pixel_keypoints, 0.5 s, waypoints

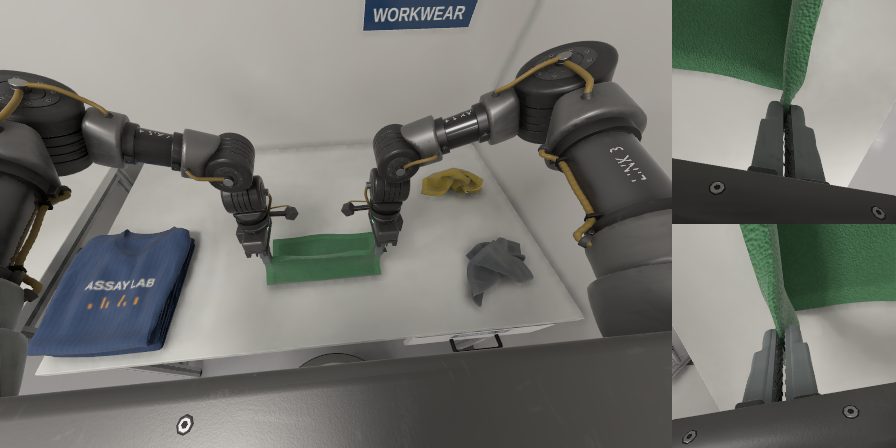R 113 66 658, 2 71 71, -9 -70 71, 5. L -180 88 642, 2 71 71, 9 70 -71, 4. Base. Head -5 55. Camera 1451, 0 -57 -82

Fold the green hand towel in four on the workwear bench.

R540470593538525569536520561 L424483595433538571434532563 B500500500 E501500
